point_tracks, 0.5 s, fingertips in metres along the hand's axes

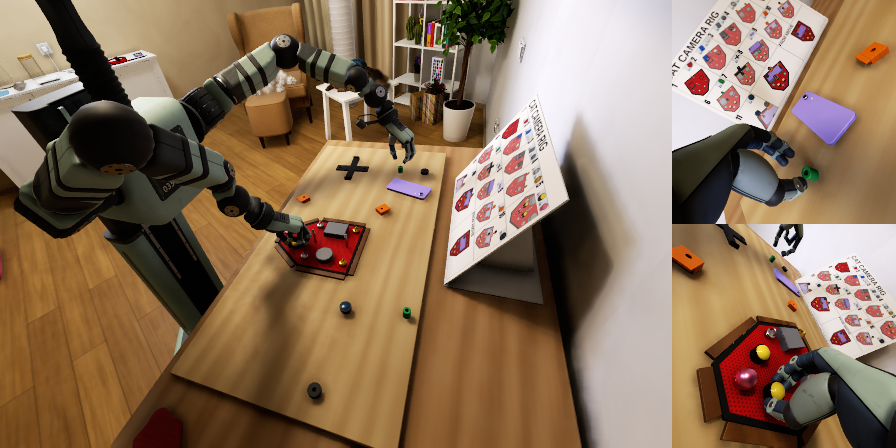R -103 48 806, 14 73 67, 97 -23 4, 16, tips 13 25 104, 20 54 105, 5 53 104, -8 37 47. L 204 -209 992, 11 74 66, -77 -36 52, 24, tips 13 -21 104, 20 -58 105, 5 -58 105, -9 -34 56. Base. Camera 590, -11 -74 -66
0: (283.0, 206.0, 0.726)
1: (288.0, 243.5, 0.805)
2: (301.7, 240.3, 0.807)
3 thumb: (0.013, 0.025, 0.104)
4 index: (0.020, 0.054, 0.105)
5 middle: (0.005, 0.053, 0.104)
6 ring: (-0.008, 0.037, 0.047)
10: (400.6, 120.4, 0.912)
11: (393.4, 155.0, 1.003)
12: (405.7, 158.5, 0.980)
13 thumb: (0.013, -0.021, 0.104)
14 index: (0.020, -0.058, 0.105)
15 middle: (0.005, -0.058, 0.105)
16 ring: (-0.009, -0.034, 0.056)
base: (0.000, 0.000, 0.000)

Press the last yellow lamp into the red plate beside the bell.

0: (283.9, 208.8, 0.731)
1: (291.3, 245.1, 0.811)
2: (299.1, 243.4, 0.812)
3 thumb: (0.014, 0.041, 0.098)
4 index: (0.019, 0.046, 0.102)
5 middle: (0.004, 0.046, 0.101)
10: (401.0, 120.6, 0.912)
11: (393.6, 155.2, 1.004)
12: (406.0, 158.7, 0.980)
14 index: (0.019, -0.058, 0.105)
